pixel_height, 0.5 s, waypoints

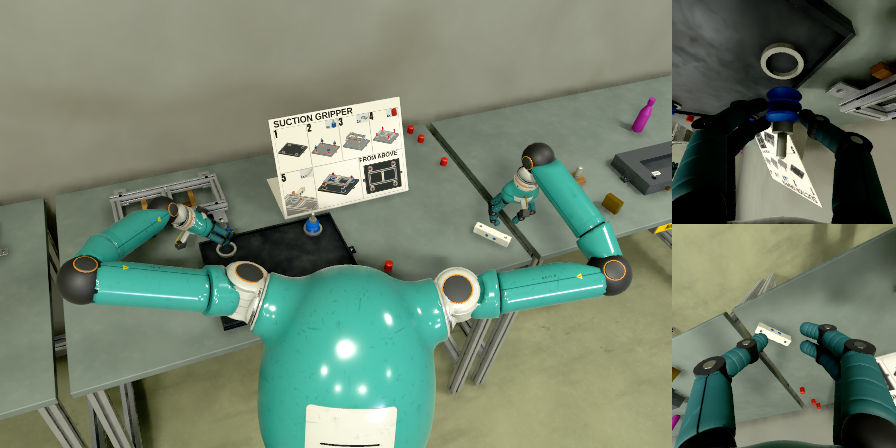R 511 1041 1058, -1 99 14, -100 -1 0, 35, tips 0 -27 146, 12 25 146, -12 26 147. L -244 1149 1076, 48 74 46, -70 0 72, 32, tips 0 25 146, 12 -26 146, -12 -22 146. Base. Camera 1242, 4 72 70, 100 -6 0

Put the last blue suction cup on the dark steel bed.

R505217201t500501500i500501500m500499500 L222232084500500499486t500490497i500508498m500507498 B500500500
